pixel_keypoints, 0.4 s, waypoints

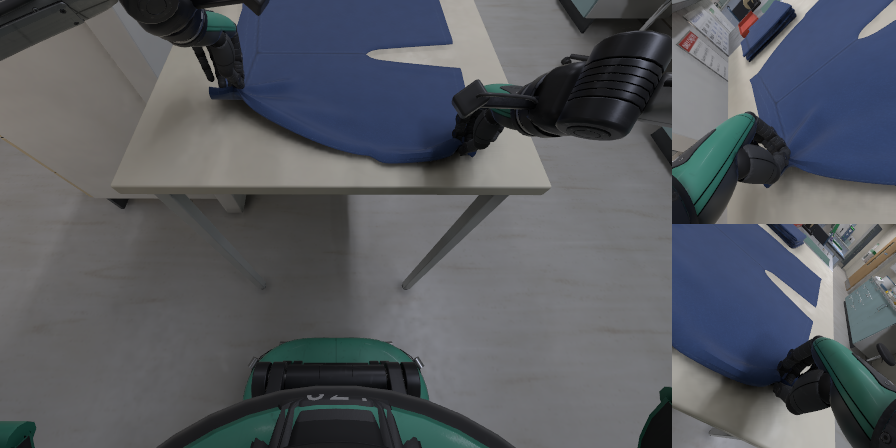R 211 -127 444, 0 40 92, 0 -92 40, 2, tips 17 42 122, 23 58 125, 4 58 125, -13 56 123, -28 56 110. L -167 -233 460, -1 45 89, 0 89 -45, 0, tips 16 -55 118, 17 -60 125, 5 -54 123, -12 -54 121, -28 -56 109. Base. Head 0 50. Camera 357, 0 -44 -90

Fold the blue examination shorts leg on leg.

R671276488629384492628372488t503534480i496478490m500488495r500497499l500500500 L371171498400300499402288499t504478485i503523490m500506497r500499500l500499500 B500499500 E500499
